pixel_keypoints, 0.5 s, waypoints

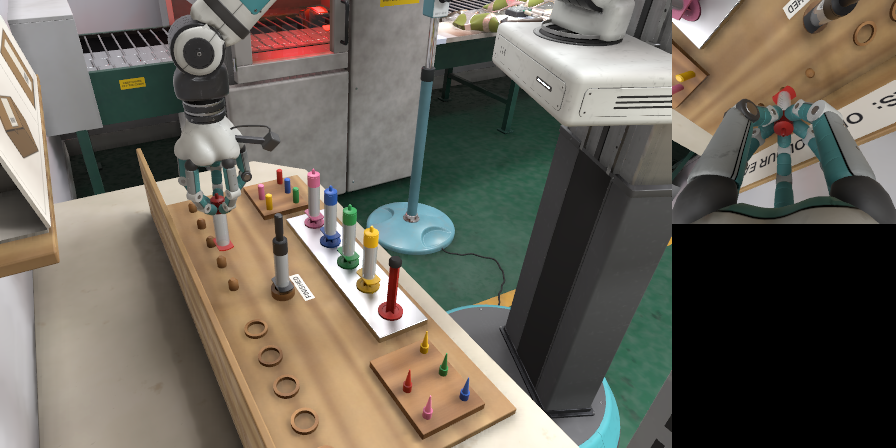R -195 -36 828, -1 83 56, -89 25 -38, 17, tips 0 -16 146, 15 -5 145, 10 13 145, -10 14 146, -16 -5 146. Base. Camera 588, 1 -83 -56

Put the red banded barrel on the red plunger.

R436328449448433450434438456t500514491i481507488m488484488r512483487l520505487 B500500500
